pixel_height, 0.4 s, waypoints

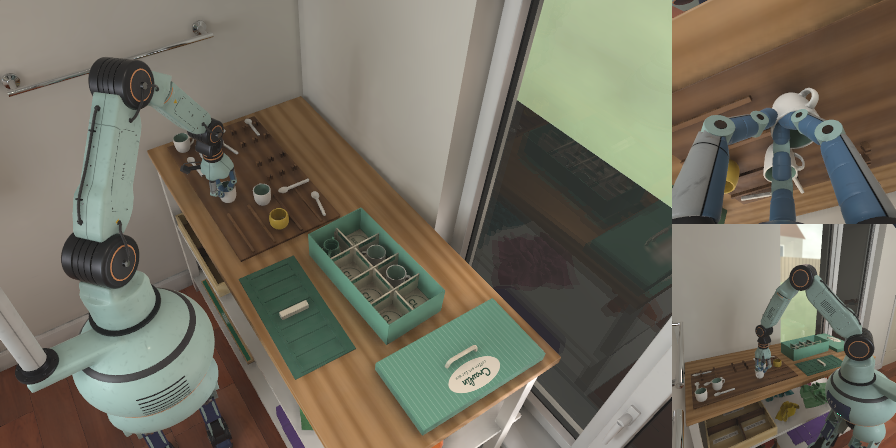R -348 1195 1247, 3 99 10, 32 -11 94, 1, tips 0 -15 146, 5 -1 146, -4 -1 146. Base. Camera 1274, 0 73 68, 100 0 0

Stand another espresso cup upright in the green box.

R222184100500500500514t500517491i476490482m524489482
